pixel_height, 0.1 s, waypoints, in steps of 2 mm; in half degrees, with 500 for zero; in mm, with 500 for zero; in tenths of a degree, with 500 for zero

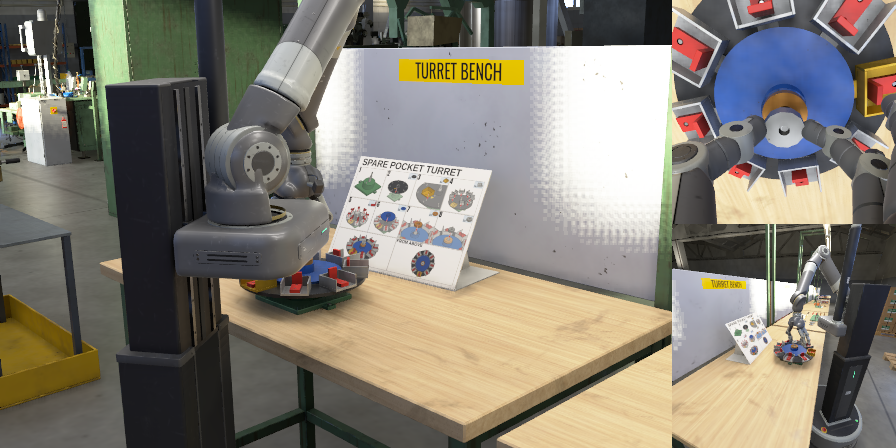R -91 450 1752, 0 100 0, -90 0 -44, 31, tips 0 -28 175, 30 97 176, 0 26 177, -30 95 176. Base. Camera 1450, -1 23 97, 100 3 0

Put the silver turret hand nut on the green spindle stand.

R300244495500501500486t500517494i500500500m500473489r500500500 B500500500
